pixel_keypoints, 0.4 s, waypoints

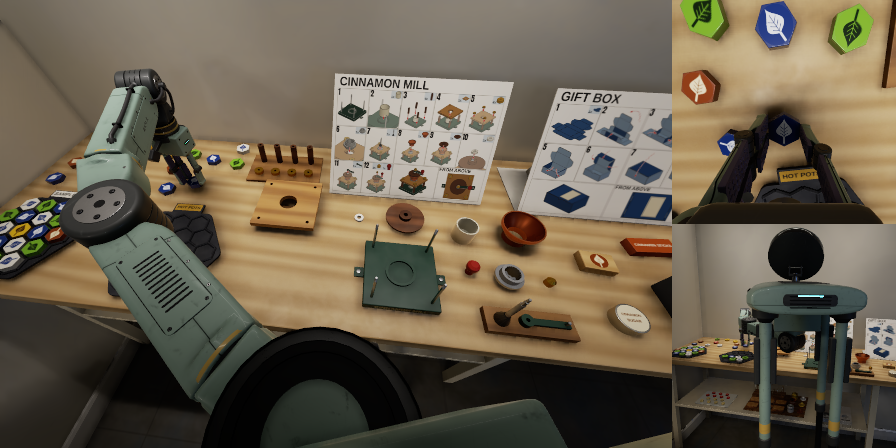R -408 -134 743, 0 62 79, 98 17 -13, 39. Base. Head -10 52. Camera 542, 0 -62 -79

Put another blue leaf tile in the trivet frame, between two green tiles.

R310382386327441395347441407 B500500500
